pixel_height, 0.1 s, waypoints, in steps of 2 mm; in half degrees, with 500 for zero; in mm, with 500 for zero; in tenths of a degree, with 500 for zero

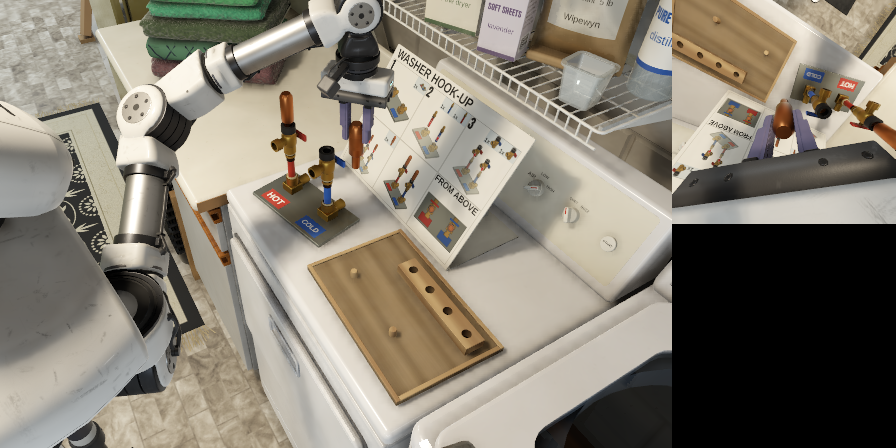R 35 546 789, 1 100 0, -94 1 34, 26. Base. Camera 1730, 0 70 72, 100 0 0

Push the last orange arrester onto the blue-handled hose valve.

R338115597499499500474 B499500500
